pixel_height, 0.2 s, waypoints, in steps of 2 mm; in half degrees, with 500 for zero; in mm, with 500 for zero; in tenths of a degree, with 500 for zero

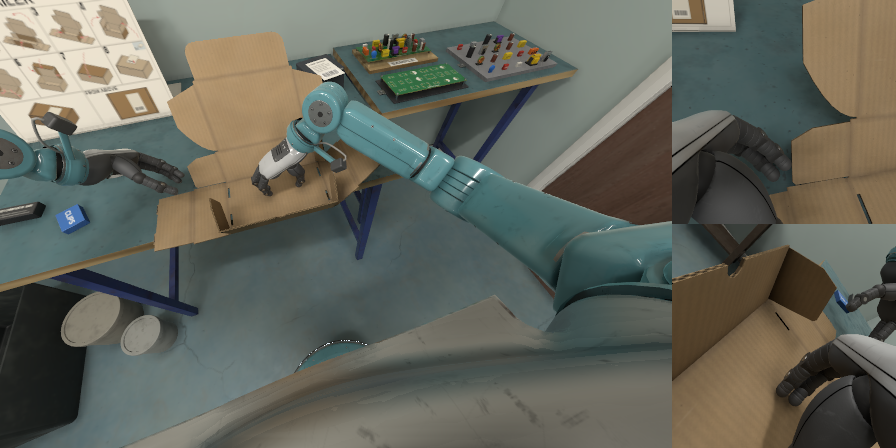R -126 421 351, -8 98 17, -95 -2 -30, 58, tips 13 11 124, 20 83 125, 4 85 125. L -356 377 328, 71 70 0, 37 -37 -85, 62, tips 15 -9 125, 21 -85 125, 4 -85 125. Base. Camera 1219, 0 86 51, 100 0 0

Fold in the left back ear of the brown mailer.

R285189393499500498503t501499500i501503500m500500500 L181173413494496507500t500500500i500500501
